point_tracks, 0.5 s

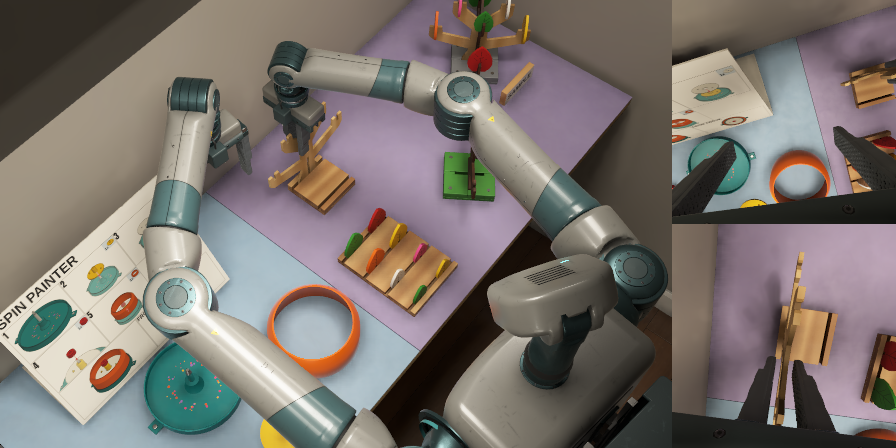R -83 -171 1835, 2 51 86, 77 54 -34, 22. L -224 -69 1599, 3 52 86, 75 -58 33, 128. Camera 1636, -3 -51 -86
0: (293.2, 109.4, 1.732)
1: (289.6, 139.1, 1.842)
2: (304.3, 149.1, 1.828)
10: (206.2, 149.1, 1.496)
11: (246.8, 164.7, 1.623)
12: (184.7, 209.3, 1.575)

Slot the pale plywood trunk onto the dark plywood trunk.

0: (292.7, 110.7, 1.730)
1: (289.1, 140.5, 1.841)
2: (303.9, 150.3, 1.826)
10: (206.3, 149.1, 1.496)
11: (246.8, 164.7, 1.623)
12: (184.7, 209.2, 1.575)
